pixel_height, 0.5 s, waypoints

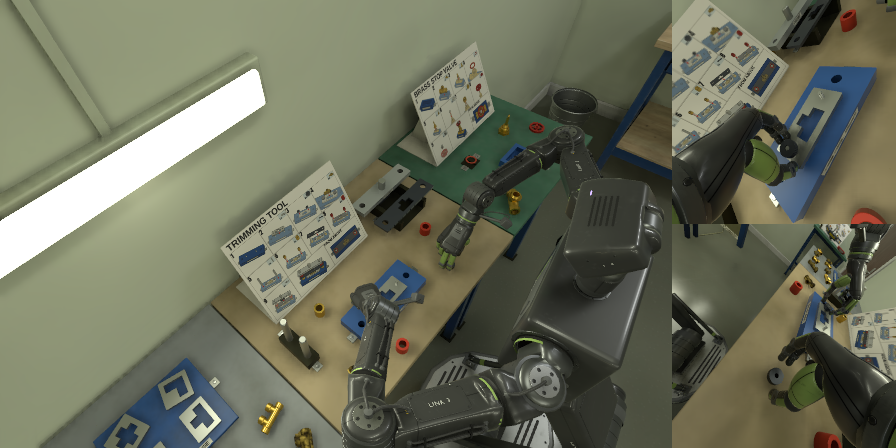R 294 1102 685, 1 100 0, -68 1 -74, 46, tips 15 16 124, 24 77 126, 6 78 125, -10 40 66, -21 39 60. L 36 1086 518, 0 100 0, 30 0 -95, 36, tips 15 -22 124, 24 -72 126, 6 -72 125, -10 -40 66, -21 -39 60. Base. Camera 1143, -5 79 60, 100 6 0

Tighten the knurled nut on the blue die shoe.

R452258041500500500499t500500500i500499500m500500500r500500500l500500501 L371308057500402500501t500500500i500500500m500499500r500500500l500500499 B500501500
